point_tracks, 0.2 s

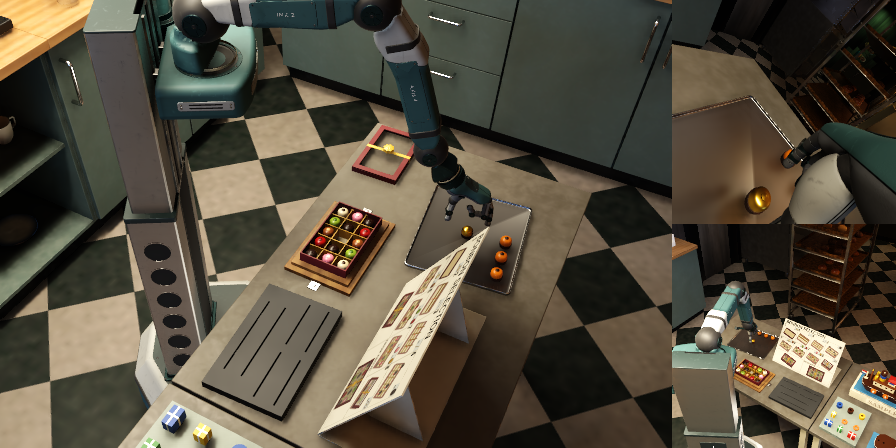R 316 -13 1659, -2 70 71, 99 13 -10, 54, tips 15 -2 125, 15 92 126, 6 43 74. Base. Camera 1231, 2 -70 -71
0: (476.2, 180.1, 1.574)
1: (452.3, 215.8, 1.663)
2: (483.7, 219.7, 1.656)
3: (0.015, -0.002, 0.125)
4: (0.015, 0.092, 0.126)
5: (0.006, 0.043, 0.074)
base: (0.000, 0.000, 0.000)

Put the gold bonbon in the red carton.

0: (476.3, 182.0, 1.576)
1: (455.2, 217.8, 1.665)
2: (481.3, 221.0, 1.659)
3: (0.015, 0.008, 0.117)
4: (0.015, 0.083, 0.115)
5: (0.006, 0.044, 0.075)
